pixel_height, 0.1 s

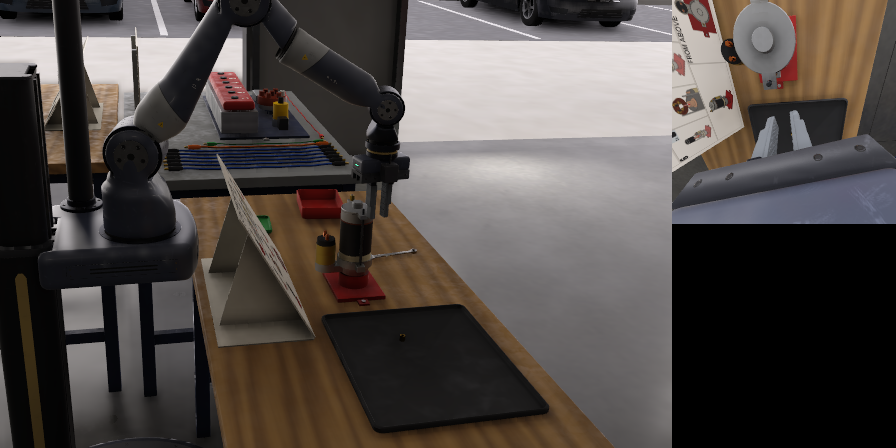R 111 564 1521, -1 100 0, 90 1 45, 20. Base. Camera 783, 2 36 93, 100 -4 0

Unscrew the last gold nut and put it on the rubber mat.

R369196235500529500500 B500500500
